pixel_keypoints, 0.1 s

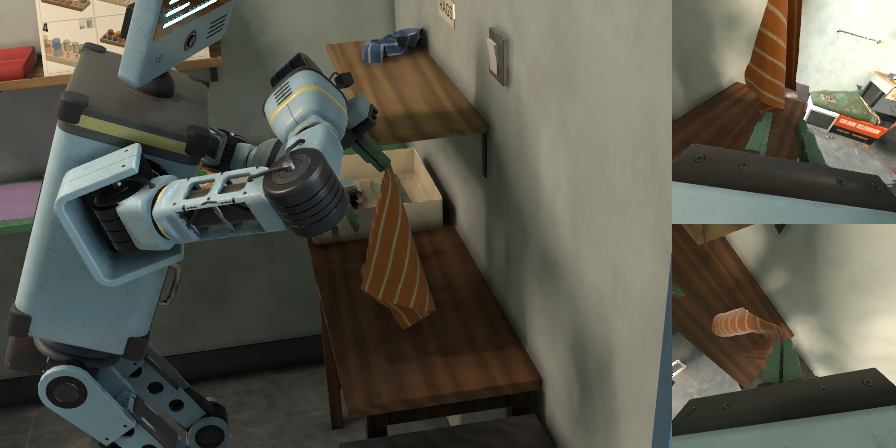R 79 -107 1578, 68 62 39, 72 -46 -52, 2. L 18 6 1823, 32 61 -72, -95 21 -24, 33. Base. Camera 994, -8 -89 -45

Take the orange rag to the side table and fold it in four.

R499336502541410499549403500 L490451499 B500500500
